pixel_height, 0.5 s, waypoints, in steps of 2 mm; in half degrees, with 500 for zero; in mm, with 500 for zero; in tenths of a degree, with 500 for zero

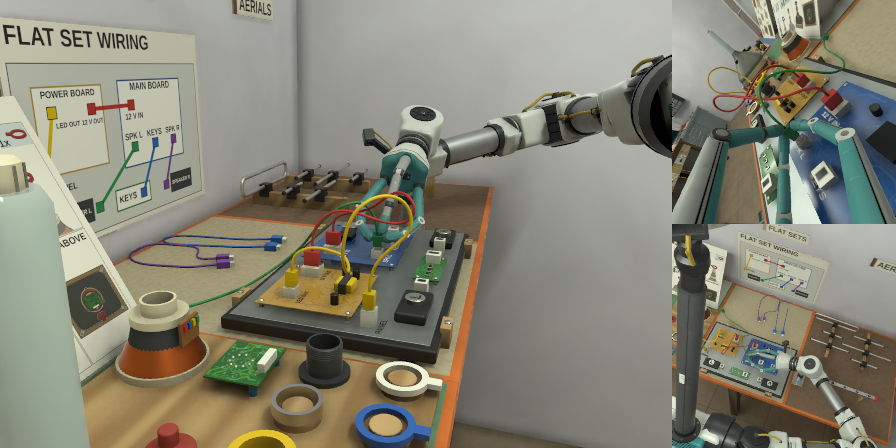R 68 232 731, -30 40 -87, -7 90 43, 7, tips 0 -6 199, 14 7 203, -6 4 199. Base. Camera 1042, 0 29 96, 100 -1 0

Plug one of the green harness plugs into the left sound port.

R381234403500500500493t500502501i486492496m505499499 B500500500
